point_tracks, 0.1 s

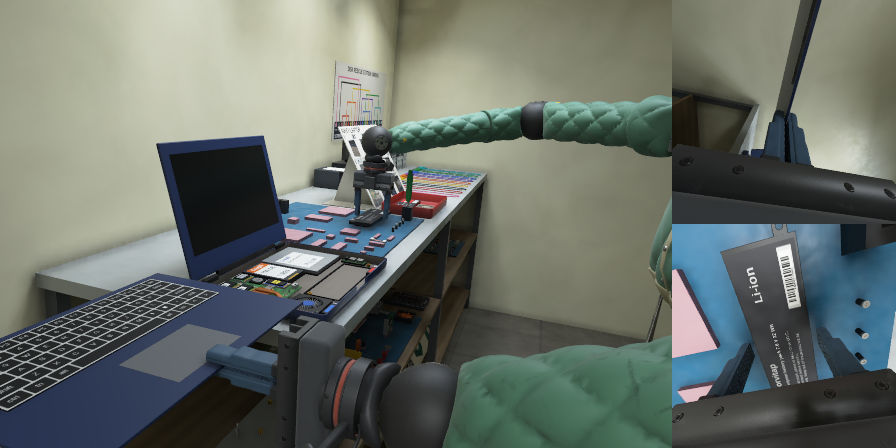R 104 -33 1496, -6 97 24, 93 14 -34, 75. L -113 135 501, -93 -13 35, 5 -97 -23, 3. Base. Camera 343, 6 -97 -23
0: (373.4, 171.3, 1.468)
1: (355.1, 209.7, 1.513)
2: (386.0, 213.9, 1.480)
10: (333.1, 390.4, 0.459)
11: (220.6, 349.5, 0.499)
12: (220.6, 370.2, 0.504)
base: (0.000, 0.000, 0.000)

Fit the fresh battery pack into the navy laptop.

0: (373.7, 171.4, 1.468)
1: (361.8, 210.6, 1.506)
2: (379.7, 213.1, 1.487)
10: (333.1, 390.9, 0.459)
11: (220.8, 350.0, 0.499)
12: (220.6, 368.3, 0.504)
